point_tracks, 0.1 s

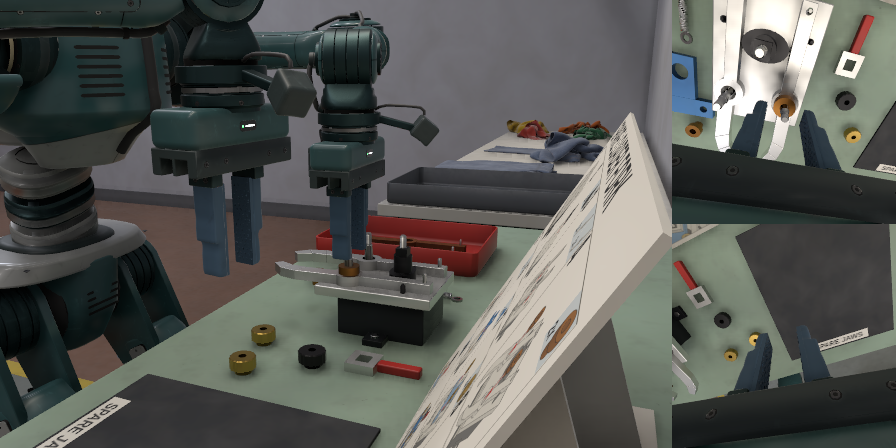R -86 25 501, 1 97 24, -54 21 -81, 27. L 16 23 706, 1 97 23, -41 22 -89, 36. Base. Camera 294, -2 -97 -24
0: (222.6, 106.1, 0.472)
1: (249.8, 246.6, 0.520)
2: (210.8, 261.1, 0.482)
10: (348.3, 139.4, 0.678)
11: (339.1, 248.8, 0.681)
12: (357.8, 237.1, 0.731)
base: (0.000, 0.000, 0.000)

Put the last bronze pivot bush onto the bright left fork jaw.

0: (222.4, 106.1, 0.472)
1: (249.7, 246.5, 0.520)
2: (210.7, 261.1, 0.482)
10: (346.0, 111.8, 0.678)
11: (337.0, 221.5, 0.681)
12: (355.9, 211.6, 0.730)
